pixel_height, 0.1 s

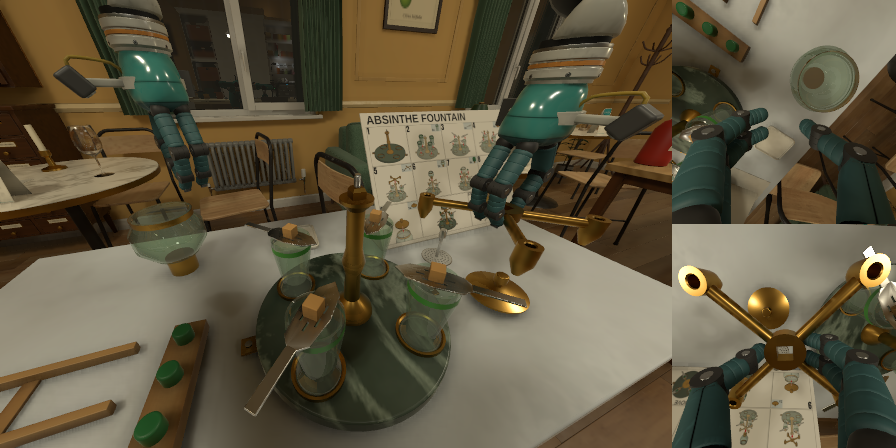R 232 136 279, 1 100 1, -91 1 -42, 37, tips 0 -27 145, 12 27 147, -12 28 147. L -226 105 330, 0 100 0, -75 1 66, 34, tips 0 26 145, 12 -25 147, -12 -25 146. Base. Head 1 30. Camera 300, 0 50 87, 100 0 0

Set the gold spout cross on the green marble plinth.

R479192191499502500485t500516495i500487497m500488497 L163179184500466501501t500500500i500500500m500500500 B500500500 E501500
